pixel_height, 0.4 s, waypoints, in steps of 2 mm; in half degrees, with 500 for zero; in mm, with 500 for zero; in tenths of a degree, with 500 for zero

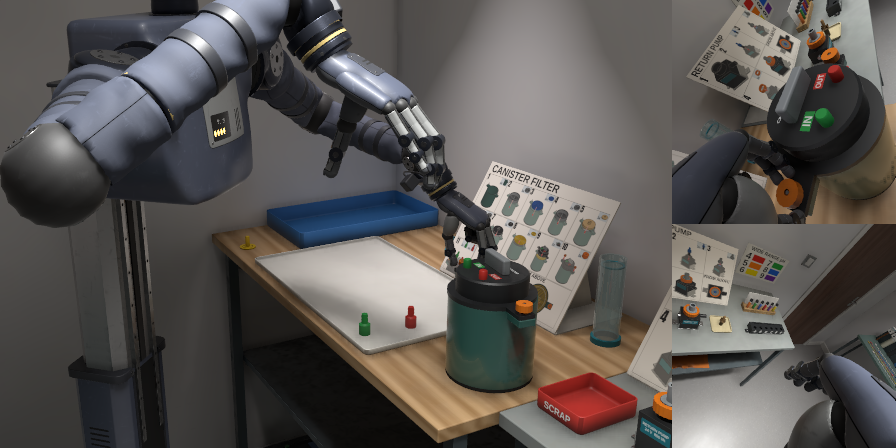R 48 217 865, 0 100 0, 95 0 -31, 96, tips 15 -12 123, 21 106 124, 4 106 125, -13 107 122, -28 104 102. L 246 544 1446, 0 100 0, -89 0 46, 33, tips 15 -23 125, 24 -71 126, 6 -71 126, -10 -40 63, -21 -39 57. Base. Camera 1578, 0 31 95, 100 1 0

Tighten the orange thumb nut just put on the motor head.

R380170681 L465260517500441500501t500500500i500500500m500500500r500500503l500500502 B500500500
